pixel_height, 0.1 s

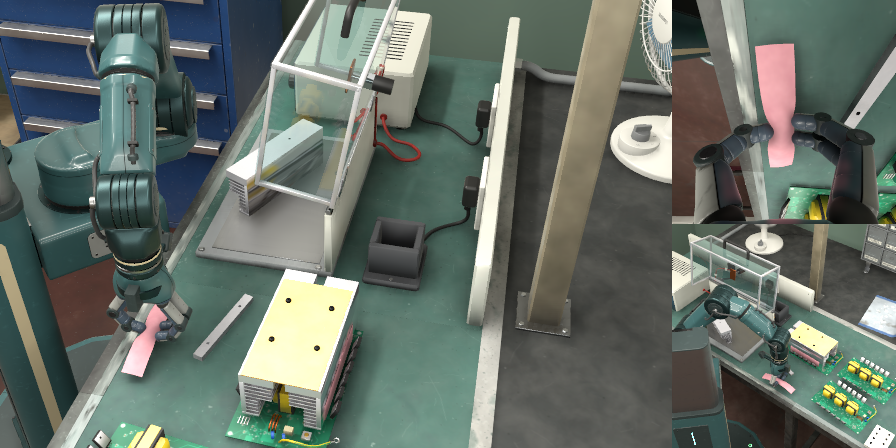R -243 820 769, 0 100 0, 99 0 -15, 15, tips 0 -16 108, 10 13 108, -10 13 108. Camera 838, 0 63 78, 100 -1 0

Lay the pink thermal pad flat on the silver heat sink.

R151323037500500500499t500501500i500499500m500500500
